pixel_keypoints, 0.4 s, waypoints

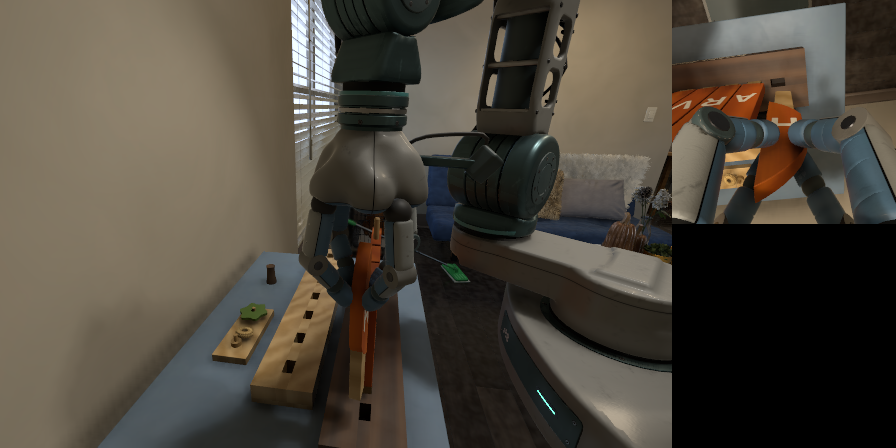R 26 65 338, -3 94 34, -87 14 -47, 18, tips 0 -18 155, 18 0 156, 0 19 156, -18 0 156. Base. Camera 405, 1 -94 -34

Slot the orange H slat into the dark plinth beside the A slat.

R543464550543617534527628550t500519489i468498478m498468478r534498476 B500500500
